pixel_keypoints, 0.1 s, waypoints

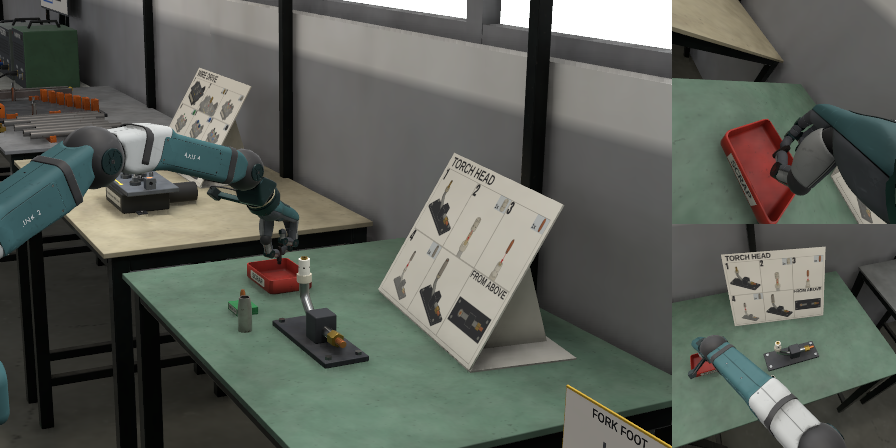R -108 67 2195, 1 95 32, 63 -25 73, 0, tips 18 35 106, 19 56 108, 7 45 63. Camera 693, 1 -97 -26

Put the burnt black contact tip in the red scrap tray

R443465500442553502447551500t501503498i501496498m500500500
